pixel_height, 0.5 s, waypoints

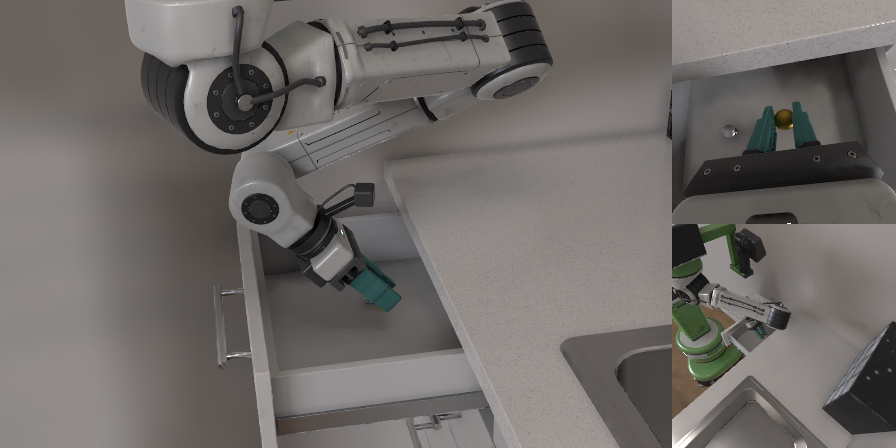R 30 676 1107, 66 74 11, 17 0 -99, 26. Camera 761, -2 46 89, 100 5 0

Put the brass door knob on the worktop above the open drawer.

R395218192500500500474
